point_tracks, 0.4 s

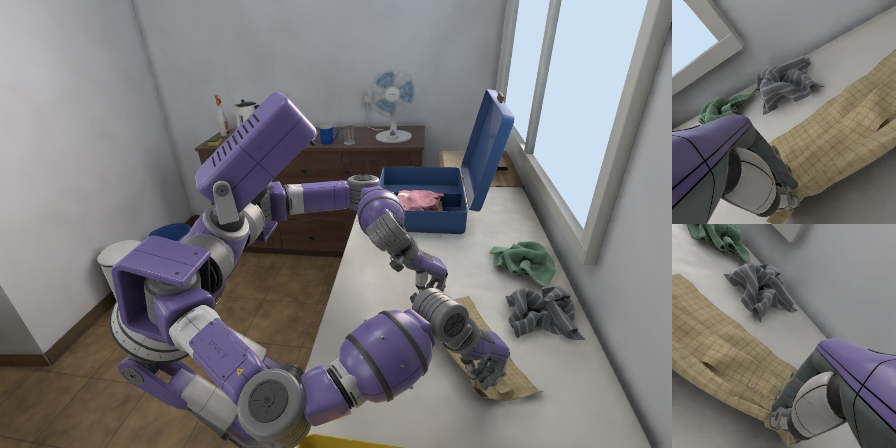R 274 291 754, 5 87 49, 96 -17 21, 0, tips 17 43 124, 20 56 126, 6 52 126, -13 47 122. L 230 182 956, 6 87 49, -99 11 -8, 0, tips 15 -39 125, 21 -53 125, 6 -51 125, -13 -47 122. Base. Camera 690, -7 -87 -49
0: (484.0, 326.8, 0.696)
1: (471.0, 373.8, 0.752)
2: (480.1, 371.3, 0.756)
3: (0.017, 0.043, 0.124)
4: (0.020, 0.056, 0.126)
5: (0.006, 0.052, 0.126)
6: (-0.013, 0.047, 0.122)
10: (431.1, 256.4, 0.897)
11: (424.1, 297.1, 0.955)
12: (432.0, 296.1, 0.957)
13: (0.015, -0.039, 0.125)
14: (0.021, -0.053, 0.125)
15: (0.006, -0.051, 0.125)
16: (-0.013, -0.047, 0.122)
base: (0.000, 0.000, 0.000)

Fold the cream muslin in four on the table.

0: (489.6, 312.7, 0.680)
1: (478.4, 361.3, 0.737)
2: (487.5, 358.2, 0.742)
3: (0.020, 0.078, 0.104)
4: (0.019, 0.033, 0.115)
5: (0.005, 0.040, 0.120)
6: (-0.013, 0.046, 0.122)
10: (433.7, 243.9, 0.883)
11: (428.1, 285.8, 0.942)
12: (436.2, 284.8, 0.942)
13: (0.020, -0.078, 0.104)
14: (0.019, -0.032, 0.115)
15: (0.005, -0.040, 0.119)
